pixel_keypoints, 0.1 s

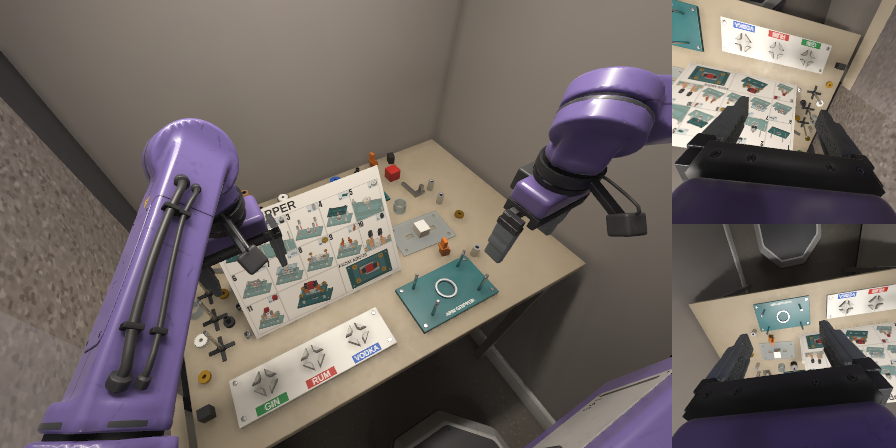R 287 21 475, 6 64 77, -88 39 -25, 94. L -134 71 470, 6 64 77, -88 39 -25, 94. Base. Camera 747, -7 -64 -77

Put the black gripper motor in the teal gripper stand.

R713430517703495512650538513 L384490519375590514445542513 B544501534
